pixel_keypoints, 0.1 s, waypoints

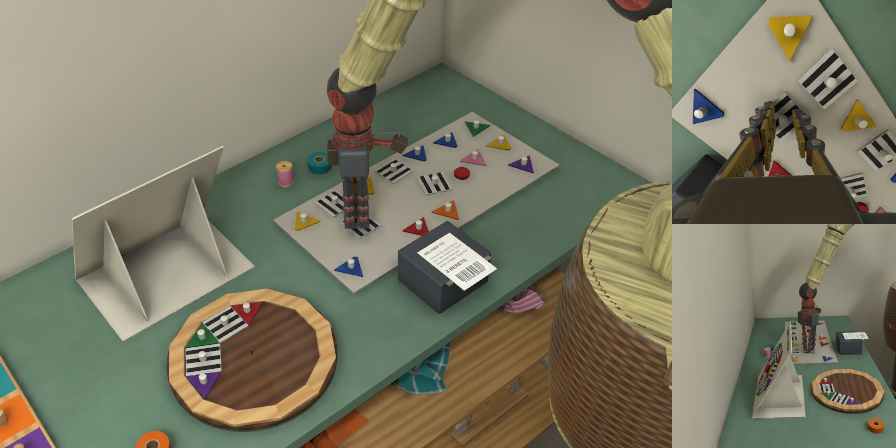R 39 -21 1526, 5 73 68, 2 -68 73, 24. Camera 1066, -5 -73 -68

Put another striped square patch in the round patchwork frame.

R518408500520490504520475496
